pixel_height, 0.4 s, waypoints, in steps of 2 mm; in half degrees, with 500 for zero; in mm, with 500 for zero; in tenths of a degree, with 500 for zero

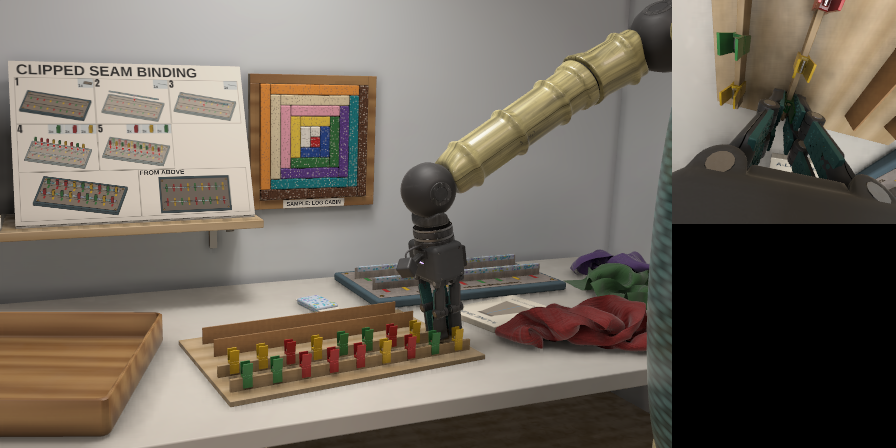R 184 386 1158, 16 98 8, -44 0 90, 11. Base. Camera 1200, 0 19 98, 100 -2 0

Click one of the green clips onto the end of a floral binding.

R443314416501499500489 B500500500
